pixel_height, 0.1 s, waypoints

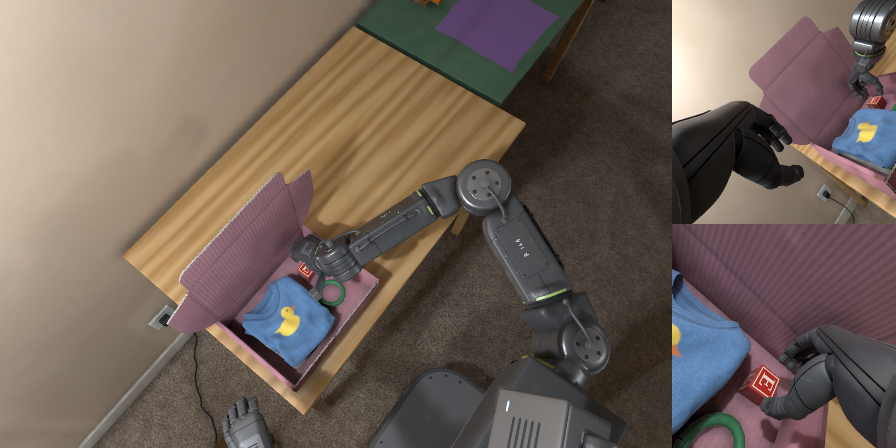R -109 1049 352, 0 100 0, -80 0 60, 45, tips 12 11 104, 17 68 106, 3 68 106, -11 68 102, -24 70 92. L -170 874 26, -19 91 38, 41 42 -81, 27, tips 13 -20 105, 18 -59 105, 3 -59 105, -11 -60 102, -23 -60 92. Base. Camera 1116, -4 92 40, 100 4 0

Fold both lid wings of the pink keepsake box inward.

R306263076502499504501t500500500i500500500m500500500r500500500l500500500 L246414238499500500499t499500500i500500500m500500500r500500500l500501500 B500500500
